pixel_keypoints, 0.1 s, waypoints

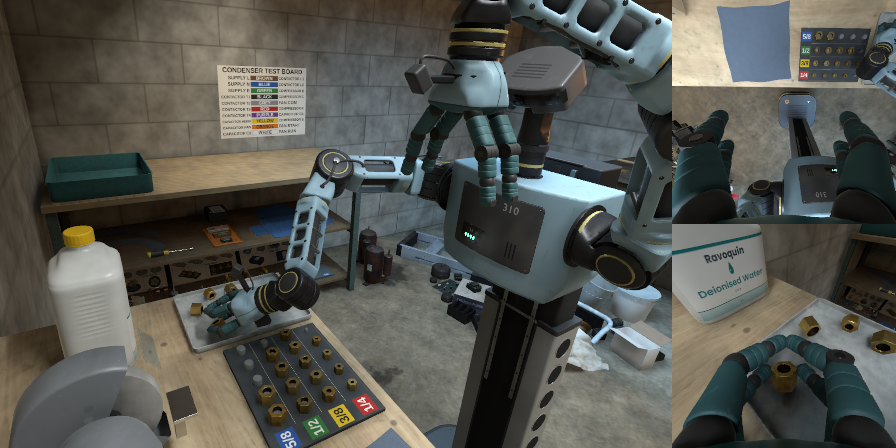R -266 201 879, -86 33 38, 26 -36 90, 0, tips 19 -4 131, 19 9 131, -19 22 131, -19 -22 131. L 145 -58 493, -5 92 38, -52 -35 78, 112, tips 19 66 131, 19 -66 131, -19 -66 131, -19 66 131. Base. Camera 581, 5 -92 -38

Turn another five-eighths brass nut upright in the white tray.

R424618504377639500382632500t500502499i500496499m500495499r500505499 L634273500581410500661452500 B501501500
